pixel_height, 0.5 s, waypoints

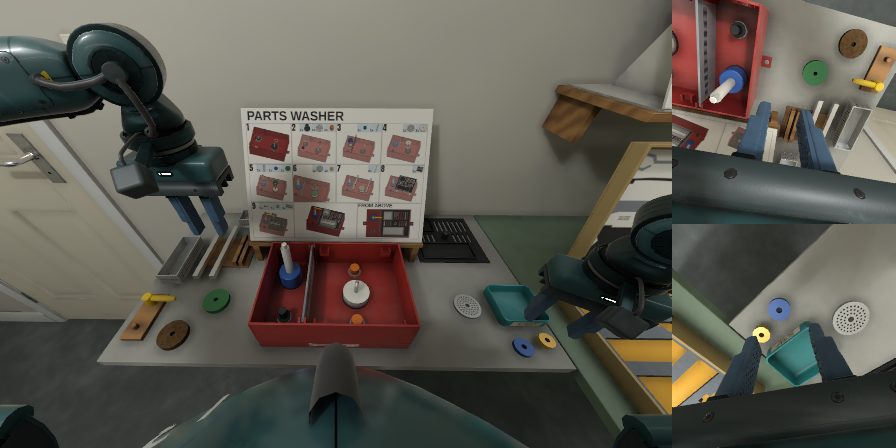R 357 368 169, 1 100 0, -87 1 49, 49. L -200 241 262, 1 100 1, -100 1 2, 28. Base. Head 0 42. Camera 478, 0 67 74, 100 0 0

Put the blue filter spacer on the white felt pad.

R540336059500504500500 L163253203500500501500 B500500500
